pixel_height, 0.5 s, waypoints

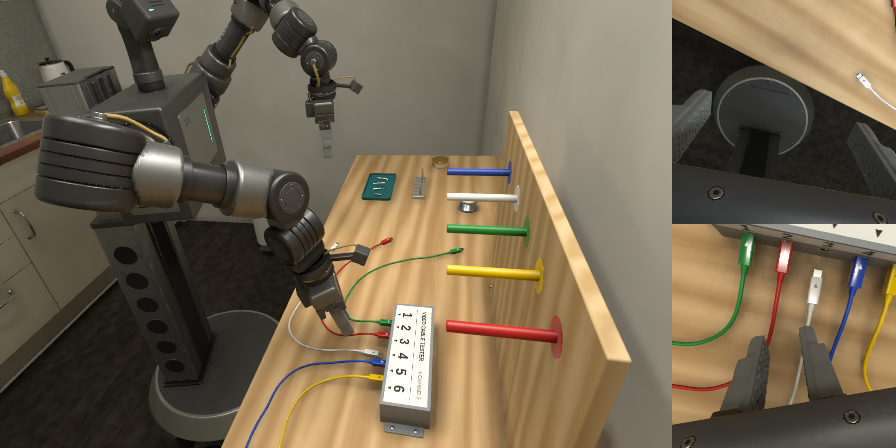R -33 546 540, 31 95 -1, 18 -6 -98, 26. L -54 379 1007, 0 100 0, 2 0 -100, 110. Base. Camera 604, -5 53 85, 100 9 0

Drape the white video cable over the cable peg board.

R313303069490434514500 L327143226 B500500500
